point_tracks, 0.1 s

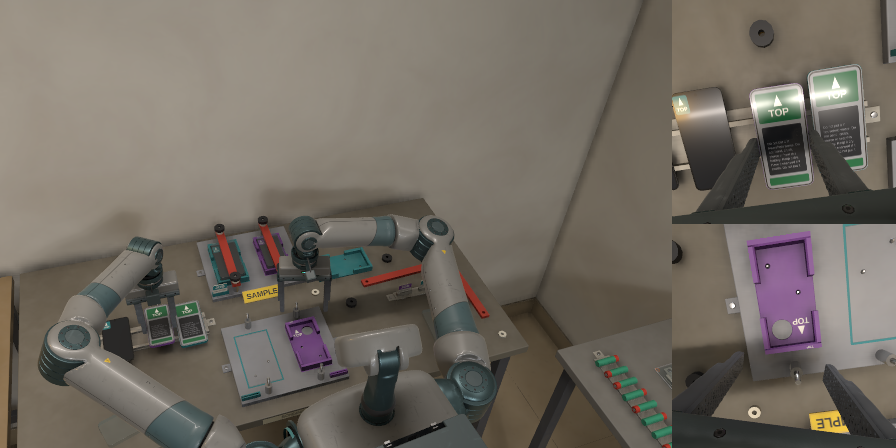R -87 221 1750, -4 76 65, -100 0 -7, 105. L -465 265 1704, -4 76 65, 95 -18 27, 64. Base. Camera 1379, 5 -76 -65
0: (303.5, 273.2, 1.673)
1: (326.0, 304.6, 1.754)
2: (279.7, 305.0, 1.746)
10: (151.6, 292.4, 1.626)
11: (174.3, 320.1, 1.716)
12: (141.5, 327.2, 1.693)
base: (0.000, 0.000, 0.000)

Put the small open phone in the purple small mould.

0: (308.7, 251.3, 1.716)
1: (329.7, 287.6, 1.784)
2: (286.1, 278.5, 1.803)
10: (170.8, 286.3, 1.606)
11: (191.0, 315.1, 1.695)
12: (161.4, 321.5, 1.674)
